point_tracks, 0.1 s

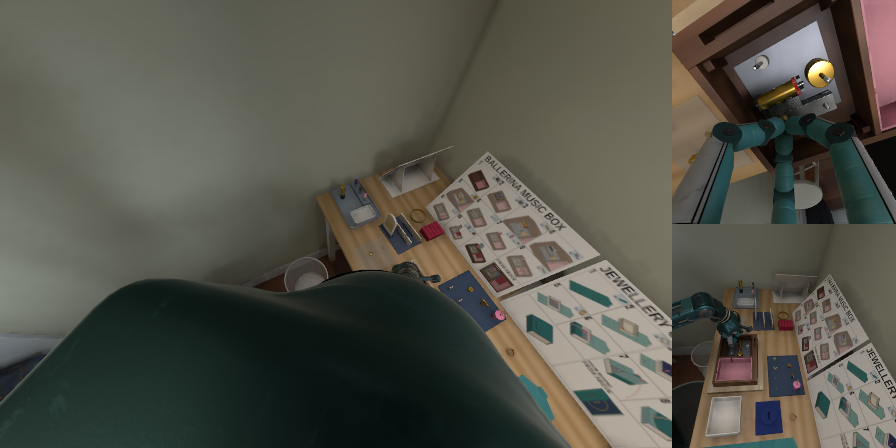R 206 218 771, 0 48 88, -51 75 -41, 2, tips 0 -8 150, 9 5 150, -8 5 151. Base. Camera 1607, 0 -48 -88
0: (404.3, 277.2, 0.665)
1: (396.1, 283.8, 0.775)
2: (393.5, 289.3, 0.766)
3: (0.000, -0.008, 0.150)
4: (0.009, 0.005, 0.150)
5: (-0.008, 0.005, 0.151)
base: (0.000, 0.000, 0.000)

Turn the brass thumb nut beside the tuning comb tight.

0: (405.0, 276.6, 0.659)
1: (396.9, 281.0, 0.773)
2: (393.6, 291.1, 0.756)
3: (0.000, -0.018, 0.153)
4: (0.016, 0.009, 0.152)
5: (-0.015, 0.009, 0.153)
